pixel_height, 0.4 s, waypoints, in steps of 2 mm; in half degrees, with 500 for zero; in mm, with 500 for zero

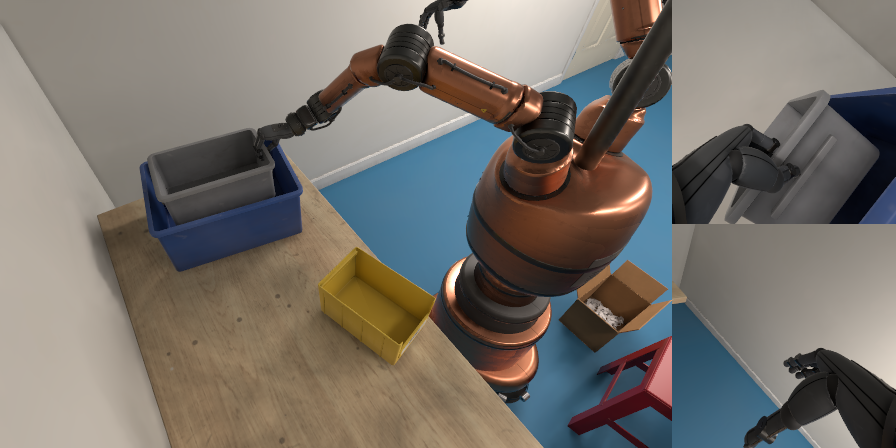R 282 507 1188, 0 100 0, -54 0 84, 81, tips 13 -10 103, 18 89 104, 3 90 105, -11 90 102. L -207 687 856, -42 89 -15, 86 45 26, 0, tips 14 -33 104, 18 -43 105, 2 -41 105, -10 -41 101. Camera 1759, 0 75 66, 100 0 0

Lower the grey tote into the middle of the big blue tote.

R430034626 L264173499501500499501t504459471i498525485m502509494r501506496
